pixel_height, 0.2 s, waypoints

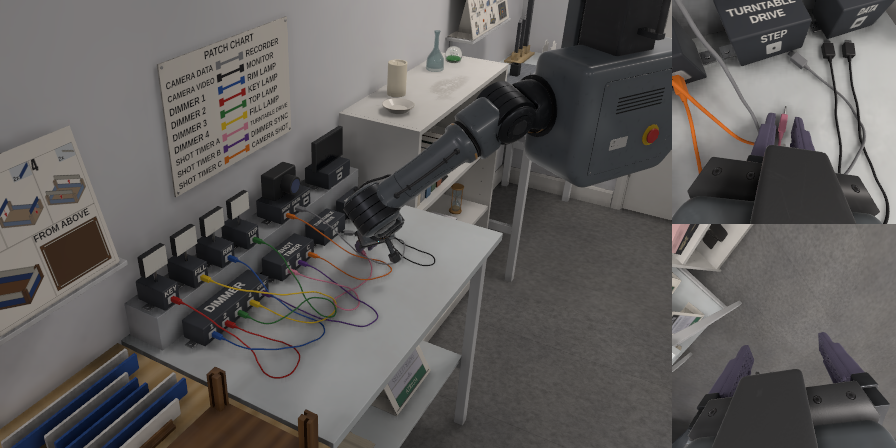R 807 950 2075, 0 100 0, 88 0 47, 94. L 79 1094 1716, -27 77 58, 91 0 42, 25. Base. Camera 1126, 0 51 86, 100 0 0

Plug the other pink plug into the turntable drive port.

L363247028501502501500 B500500500
